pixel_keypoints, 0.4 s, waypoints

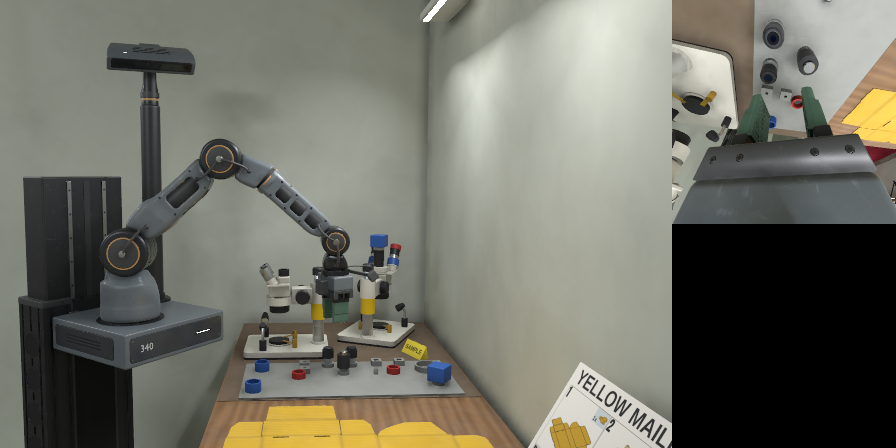R -2 228 1520, 0 100 9, 45 8 -89, 42. Base. Camera 1306, 1 -100 -9

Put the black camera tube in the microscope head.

R507601482500669480514677482 B500500500
